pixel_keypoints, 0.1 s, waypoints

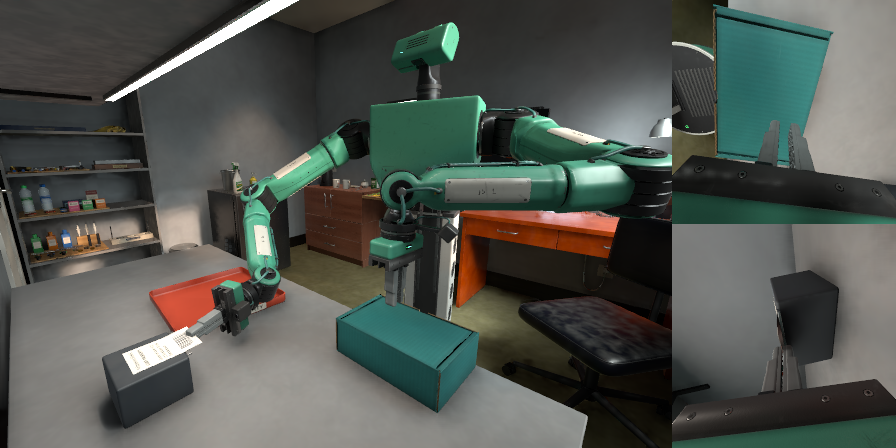R -283 218 614, -48 31 -82, 7 95 31, 0. L 113 141 593, -1 98 22, -71 15 -69, 12. Base. Camera 429, -2 -97 -23

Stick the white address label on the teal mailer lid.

R403615501358658503360666500 L556519478548614481559606481 B500500500
